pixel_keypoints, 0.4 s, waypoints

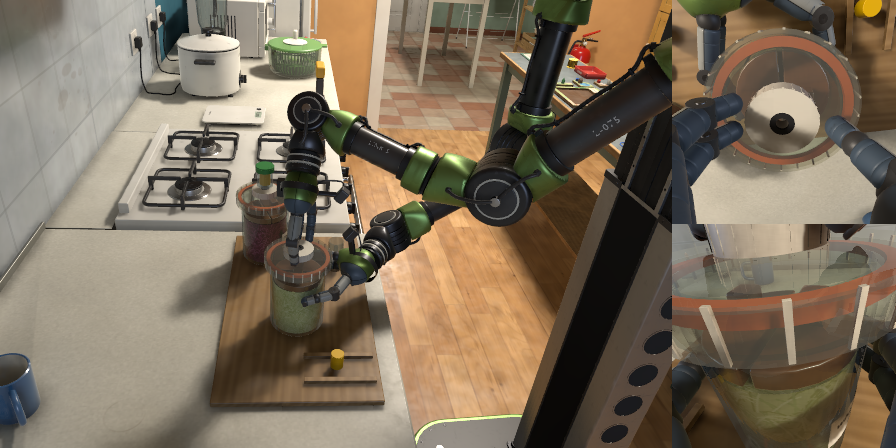R -70 112 1082, -94 26 -23, -33 -51 79, 99, tips 0 -59 145, 12 57 146, -12 58 146. L -68 40 1034, -6 85 52, -16 51 -85, 61, tips 0 40 145, 12 -38 146, -12 -39 146. Base. Camera 774, 6 -85 -53

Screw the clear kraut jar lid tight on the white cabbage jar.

R520559500471609505456561495t500527500i500479501m500478501 L464447501458547507466518495t500492500i500508500m500506501 B500500500
